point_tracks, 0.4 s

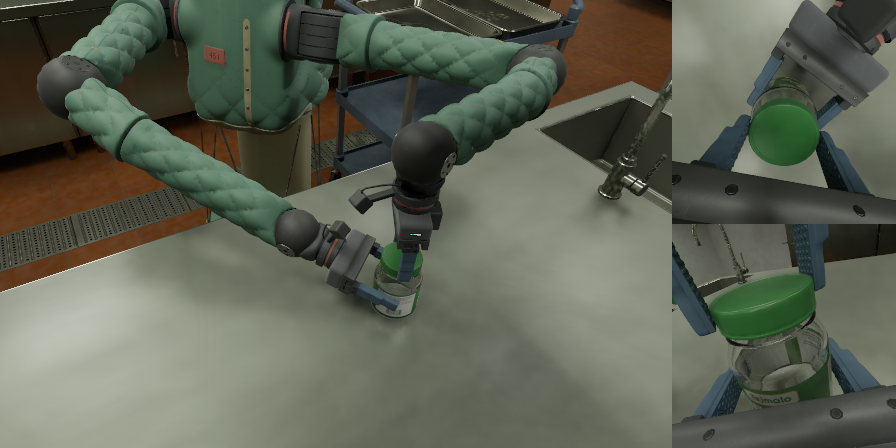R 113 108 829, 89 44 -11, -39 62 -68, 81. L 111 55 781, -4 73 68, 1 -68 73, 71. Camera 700, 4 -73 -69
0: (338.3, 253.6, 0.843)
1: (406.4, 264.5, 0.863)
2: (389.4, 304.5, 0.795)
10: (412.2, 201.0, 0.699)
11: (398.7, 236.5, 0.814)
12: (403.7, 276.1, 0.748)

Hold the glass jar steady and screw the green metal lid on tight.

0: (338.3, 253.9, 0.842)
1: (405.5, 266.7, 0.860)
2: (390.3, 302.8, 0.798)
10: (412.2, 203.6, 0.703)
11: (413.4, 243.9, 0.809)
12: (388.8, 271.4, 0.761)
